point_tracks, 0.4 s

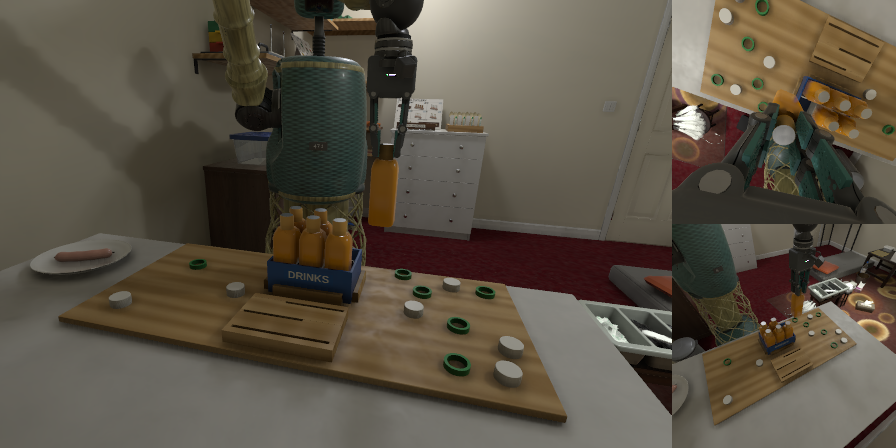R 93 -143 633, -2 95 31, -99 -7 14, 24. Camera 373, 3 -95 -32
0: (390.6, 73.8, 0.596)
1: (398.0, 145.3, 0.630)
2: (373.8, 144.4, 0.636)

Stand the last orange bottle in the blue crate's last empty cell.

0: (351.5, 100.1, 0.633)
1: (354.0, 165.8, 0.670)
2: (343.8, 165.3, 0.672)
